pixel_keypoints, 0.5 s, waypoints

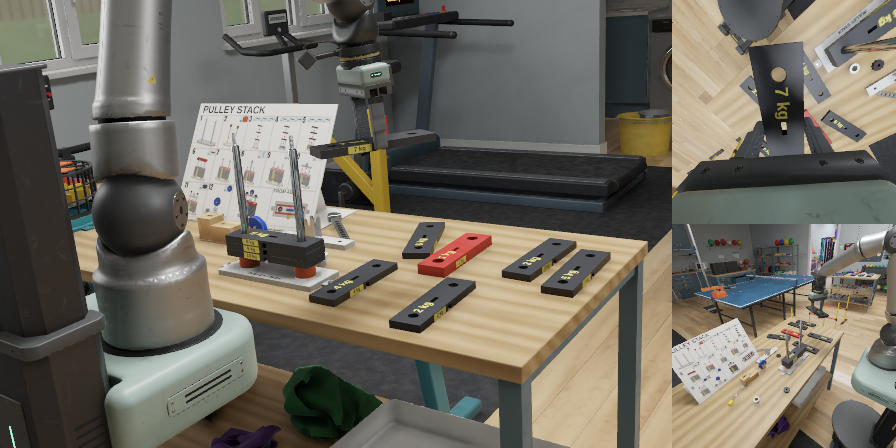R 59 -137 1283, 16 95 28, -35 -21 91, 55. Base. Camera 1294, -9 -95 -28

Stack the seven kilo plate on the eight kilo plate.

R444205572449313570460307561
